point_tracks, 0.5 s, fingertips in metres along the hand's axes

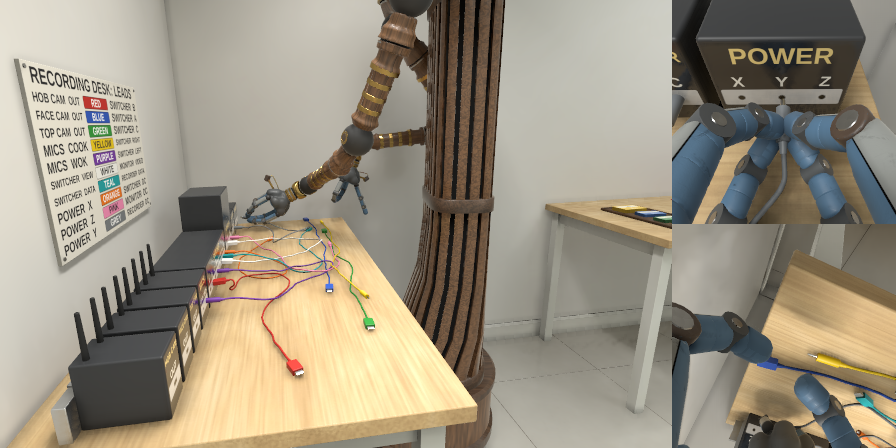R -3 -102 1820, -39 88 25, -24 16 -96, 33, tips 0 -26 162, 146 0 158, 0 26 163, -146 0 157. L -363 -32 1686, -88 47 -1, -42 -77 48, 9, tips 0 12 177, 12 0 175, 3 -16 179, -15 3 178. Base. Camera 436, -3 -97 -25
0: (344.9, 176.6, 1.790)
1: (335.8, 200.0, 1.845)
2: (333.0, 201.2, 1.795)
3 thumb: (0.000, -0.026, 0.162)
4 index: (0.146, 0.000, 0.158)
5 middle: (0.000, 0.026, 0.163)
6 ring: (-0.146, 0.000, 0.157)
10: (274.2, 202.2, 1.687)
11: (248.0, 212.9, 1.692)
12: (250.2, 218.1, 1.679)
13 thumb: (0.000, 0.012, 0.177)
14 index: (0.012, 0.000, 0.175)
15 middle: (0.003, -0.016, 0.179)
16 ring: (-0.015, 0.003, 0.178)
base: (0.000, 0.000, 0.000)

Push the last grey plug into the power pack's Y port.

0: (344.8, 176.6, 1.790)
1: (335.7, 200.0, 1.845)
2: (332.9, 201.3, 1.795)
4 index: (0.145, 0.000, 0.158)
10: (270.8, 203.2, 1.685)
11: (245.5, 215.7, 1.690)
12: (247.1, 219.3, 1.680)
13 thumb: (0.000, 0.005, 0.174)
14 index: (0.004, 0.000, 0.170)
15 middle: (0.000, -0.001, 0.170)
16 ring: (-0.002, 0.000, 0.171)
